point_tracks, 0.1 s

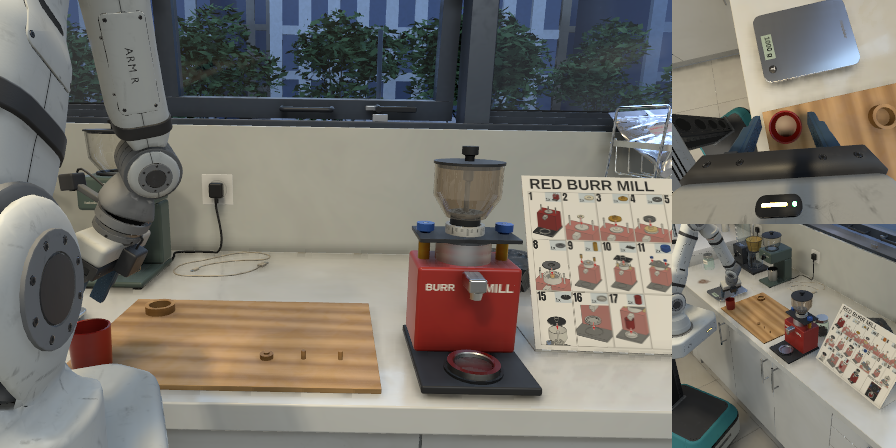R -351 108 676, -51 82 26, 14 -22 97, 66. Base. Camera 1158, 2 -98 -21
0: (115.7, 230.4, 0.645)
1: (60.5, 313.5, 0.635)
2: (100.7, 290.4, 0.718)
base: (0.000, 0.000, 0.000)

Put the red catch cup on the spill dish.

0: (119.1, 250.9, 0.651)
1: (64.4, 333.6, 0.640)
2: (104.0, 308.4, 0.723)
base: (0.000, 0.000, 0.001)
